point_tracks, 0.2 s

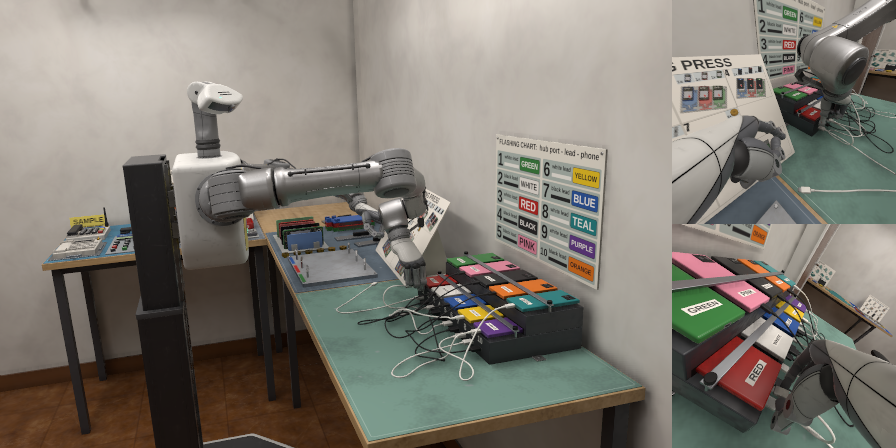R 234 186 1609, 13 95 27, 24 24 -94, 2, tips 17 37 122, 19 64 124, 7 47 80, -11 43 72. L 117 63 1834, -11 94 -33, -96 -2 29, 0, tips 27 -86 102, 31 -119 131, 6 -43 70, -10 -41 63. Base. Camera 633, -5 -97 -24
0: (412.4, 248.3, 1.576)
1: (414.7, 286.2, 1.619)
2: (417.6, 288.8, 1.598)
3: (0.017, 0.037, 0.122)
4: (0.019, 0.064, 0.124)
5: (0.007, 0.047, 0.080)
6: (-0.011, 0.043, 0.072)
10: (374.0, 208.1, 1.873)
11: (367.7, 242.0, 1.836)
12: (373.6, 242.1, 1.831)
13: (0.027, -0.086, 0.102)
14: (0.031, -0.119, 0.131)
15: (0.006, -0.043, 0.070)
16: (-0.010, -0.041, 0.063)
base: (0.000, 0.000, 0.000)

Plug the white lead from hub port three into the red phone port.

0: (412.4, 248.3, 1.576)
1: (414.9, 286.3, 1.618)
2: (417.5, 288.7, 1.599)
3: (0.017, 0.036, 0.122)
4: (0.019, 0.058, 0.124)
5: (0.006, 0.047, 0.080)
6: (-0.011, 0.044, 0.071)
13: (0.027, -0.085, 0.103)
15: (0.006, -0.043, 0.069)
